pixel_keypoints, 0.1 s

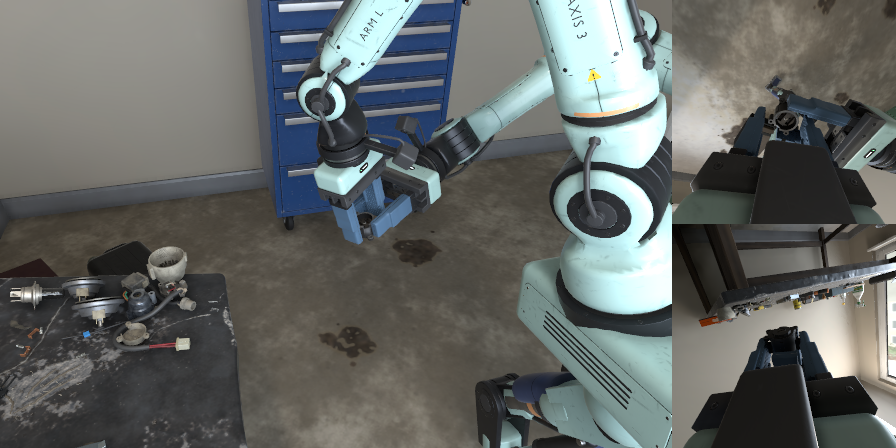R 46 -7 773, -70 59 -41, 68 36 -63, 43. L 43 -4 764, 23 72 65, 60 -63 49, 51. Camera 532, 0 -82 -57

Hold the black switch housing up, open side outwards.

R579426500518482494542500506 L507385487
